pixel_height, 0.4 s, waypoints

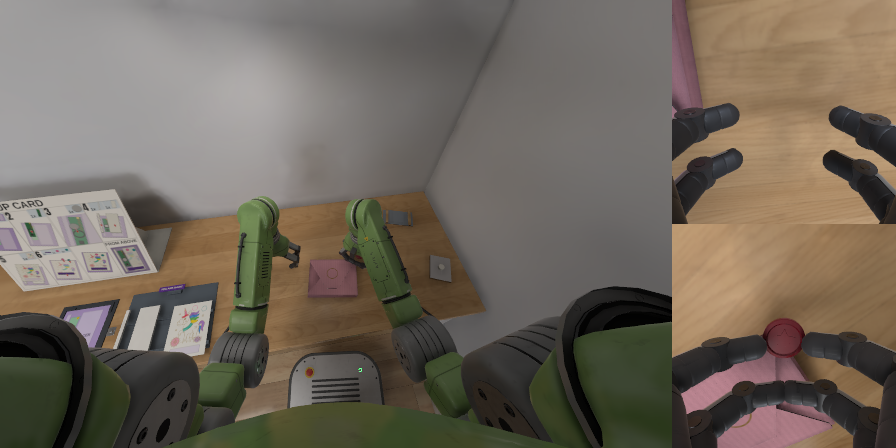R 72 698 339, 1 100 0, 87 -1 -49, 22, tips 18 -18 131, 18 19 132, -18 6 130, -18 -6 130. L -182 676 322, 0 100 0, -100 0 0, 60, tips 19 38 138, 18 -38 138, -18 -39 138, -18 38 139. Base. Head -2 55. Camera 745, 0 82 57, 100 0 0

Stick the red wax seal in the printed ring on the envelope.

R339269045500500501485t500510494i498483491m500488493r500512492 L280261069t500500500i500500500m500500500r500500500 B500500500 E500499
